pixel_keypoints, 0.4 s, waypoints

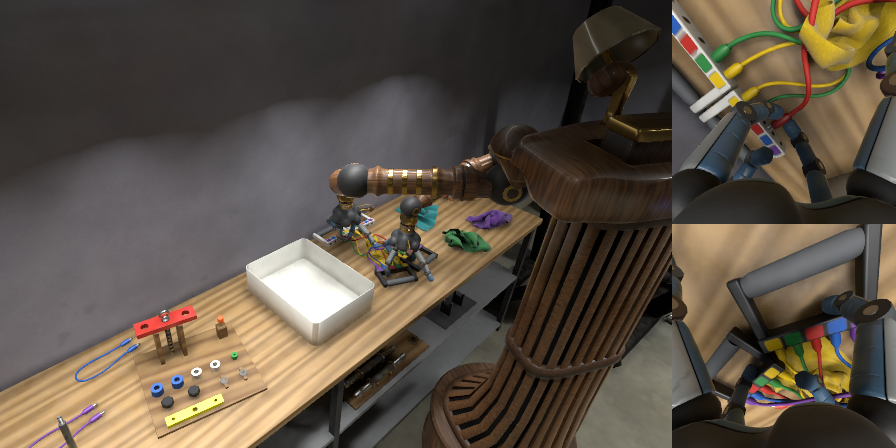R 271 171 1886, -5 84 54, -70 -42 58, 163, tips 0 -148 155, 80 0 179, 0 34 132, -80 0 179. L 50 59 1983, 4 76 65, 82 34 -45, 163, tips 0 148 155, 15 1 178, 0 -34 132, -13 -2 177. Base. Camera 1170, 5 -84 -54

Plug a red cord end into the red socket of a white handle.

R567525500580574502548546498t500500500i500499499m500500500r501500500 L510493505527539500495513507i485499491m500501500r515502491 B500500500
